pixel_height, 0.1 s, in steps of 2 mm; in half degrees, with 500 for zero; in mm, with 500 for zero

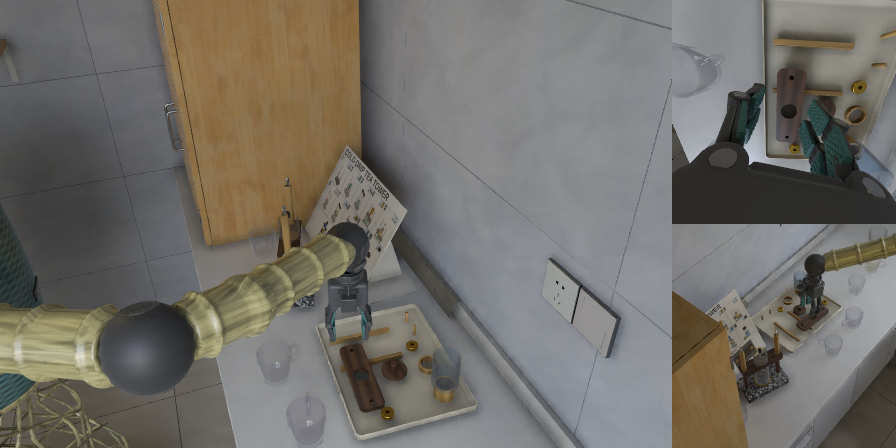R -8 859 940, -1 100 7, 100 1 3, 57. Camera 1775, -2 53 85, 100 4 0

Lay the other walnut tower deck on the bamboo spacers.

R356345444501484499500
